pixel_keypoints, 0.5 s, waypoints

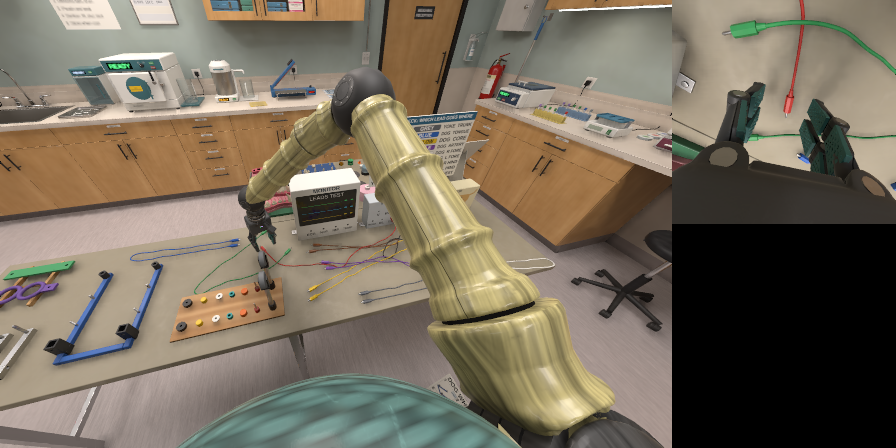R -294 71 909, -7 68 73, -80 40 -45, 58. Base. Head -16 42. Camera 1515, 0 -74 -67

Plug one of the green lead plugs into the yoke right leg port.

R434497470450530449430531485 B500500500 E501500
